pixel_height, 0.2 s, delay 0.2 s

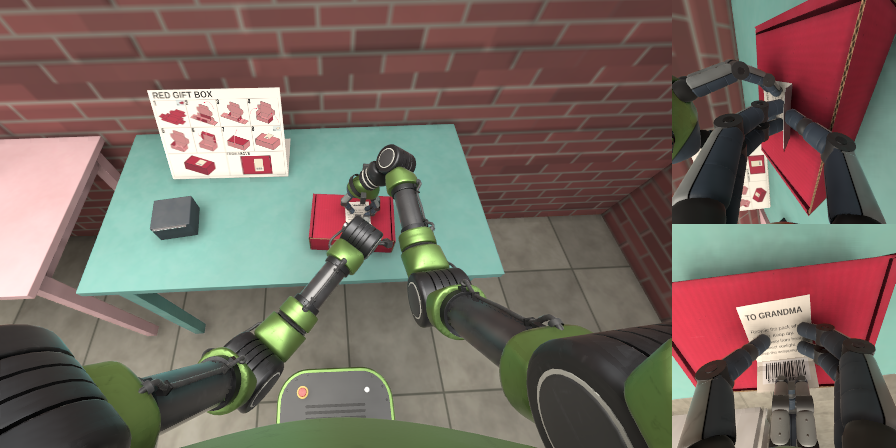R 73 810 521, -2 100 0, 100 2 -6, 29, tips 0 -24 146, 12 23 146, -12 22 146. L 74 799 464, 10 58 81, -7 82 -57, 0, tips 0 9 146, 12 -7 146, -12 -5 146. Base. Camera 906, 0 86 50, 100 0 0

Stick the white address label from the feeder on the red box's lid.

R358211086500500501502t500499500i500501501m500502501 L360222113500500500508t500507499i500493500m500491500 B500500500
